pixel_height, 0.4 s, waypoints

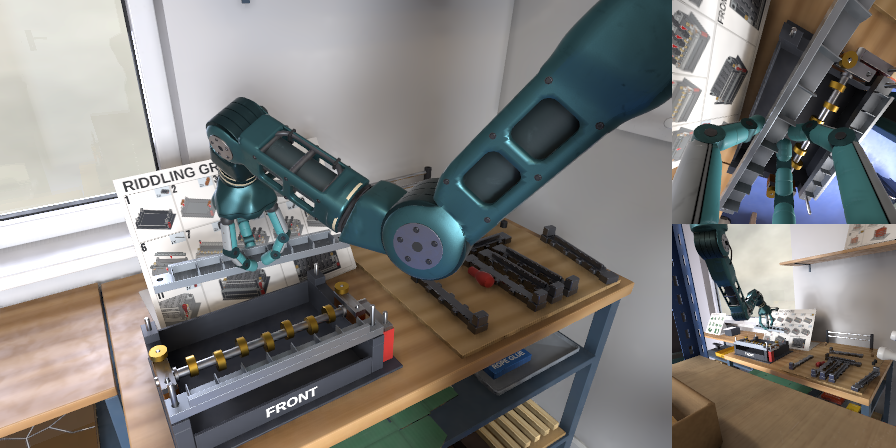R -132 391 628, 8 100 3, 43 -1 -91, 23, tips 0 -33 153, 12 7 147, -11 6 151. Base. Camera 562, -1 46 89, 100 1 0

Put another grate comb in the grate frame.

R236267151502489503477t500534485i481489487m529483476 B500500500
